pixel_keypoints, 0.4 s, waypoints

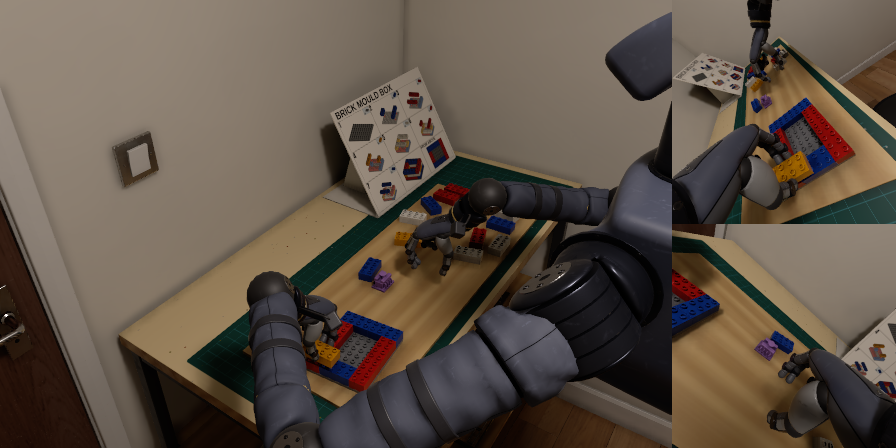R 204 92 1291, 3 84 54, -85 -26 45, 48, tips 15 16 125, 24 78 125, 6 78 125, -10 41 65, -21 39 59. L -27 226 1086, 4 84 54, -52 48 -71, 26, tips 15 -26 124, 23 -66 125, 6 -66 125, -10 -40 61, -21 -39 55. Camera 852, -4 -84 -55

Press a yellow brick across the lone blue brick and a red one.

R619445583630517579601504580t500499500i500500500m500501500r500499500l501500500 L481607500480690505489674495t503471490i498516495m500515494r500499497l500499497
